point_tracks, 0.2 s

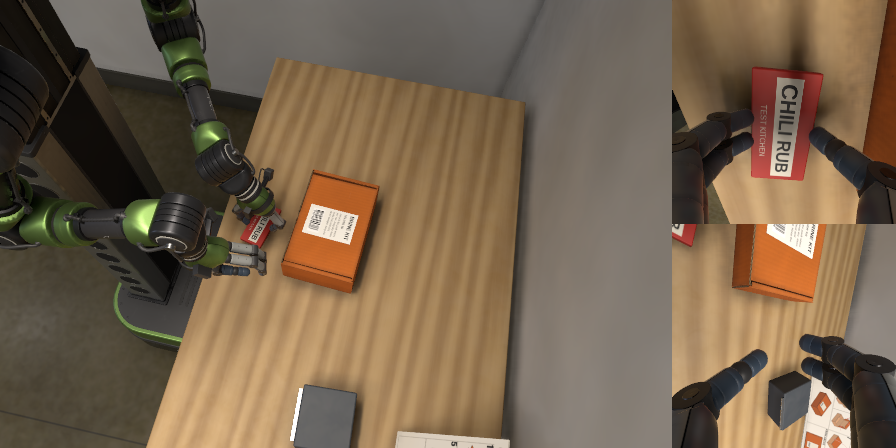R -164 86 1044, 62 31 72, 78 -29 -55, 29, tips 0 -24 145, 12 22 147, -12 23 146. L -179 -4 1289, -2 41 91, 91 39 -15, 48, tips 0 31 144, 12 -34 146, -12 -34 146. Base. Camera 1200, 2 -42 -91
0: (201.2, 250.8, 0.958)
1: (242.1, 270.3, 1.057)
2: (259.4, 264.2, 1.030)
3: (0.000, -0.024, 0.145)
4: (0.012, 0.022, 0.147)
5: (-0.012, 0.023, 0.146)
10: (254.8, 198.6, 1.180)
11: (273.1, 226.8, 1.284)
12: (248.0, 215.8, 1.294)
13: (0.000, 0.031, 0.144)
14: (0.012, -0.034, 0.146)
15: (-0.012, -0.034, 0.146)
base: (0.000, 0.000, 0.000)

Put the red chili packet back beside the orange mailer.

0: (201.2, 250.6, 0.958)
1: (242.1, 270.2, 1.057)
2: (259.4, 264.1, 1.031)
3: (0.000, -0.023, 0.146)
10: (255.2, 201.1, 1.191)
11: (270.4, 228.0, 1.296)
12: (251.0, 219.4, 1.304)
13: (0.000, 0.003, 0.134)
14: (0.012, -0.008, 0.139)
15: (-0.012, -0.008, 0.139)
